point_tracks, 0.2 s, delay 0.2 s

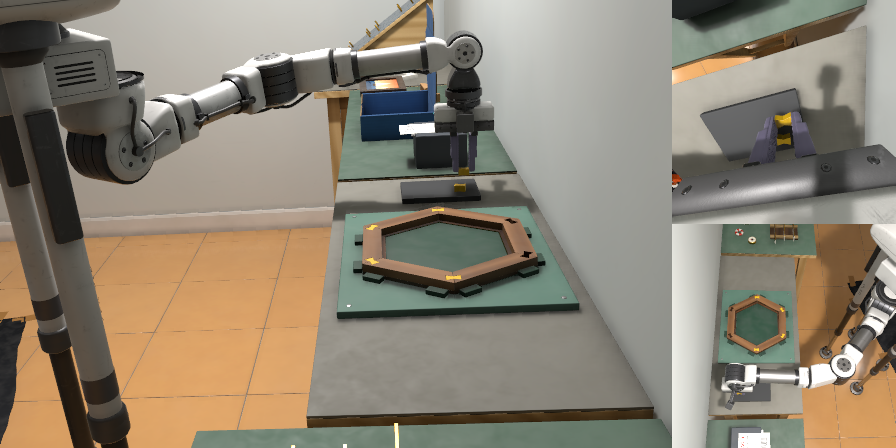R 252 -117 1456, 7 93 37, 99 -3 -10, 20. Camera 1327, -7 -92 -38
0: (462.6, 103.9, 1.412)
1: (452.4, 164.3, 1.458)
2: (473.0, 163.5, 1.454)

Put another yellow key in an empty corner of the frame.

0: (479.1, 104.8, 1.316)
1: (470.8, 168.3, 1.367)
2: (486.6, 169.6, 1.354)
